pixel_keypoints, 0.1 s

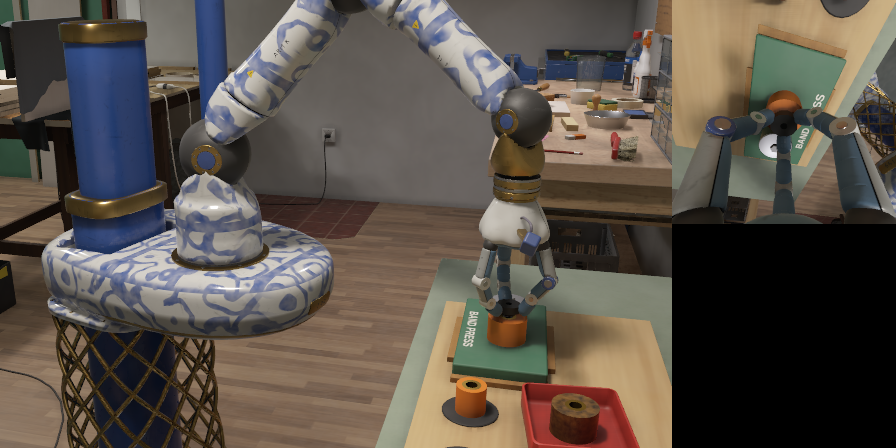R 234 106 1008, 1 95 31, -86 -15 49, 26, tips 0 -21 146, 18 11 146, -18 10 146. Base. Camera 502, 0 -95 -31

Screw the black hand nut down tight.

R676489500689618502652610498t500500500i501501500m499500500 B500500500
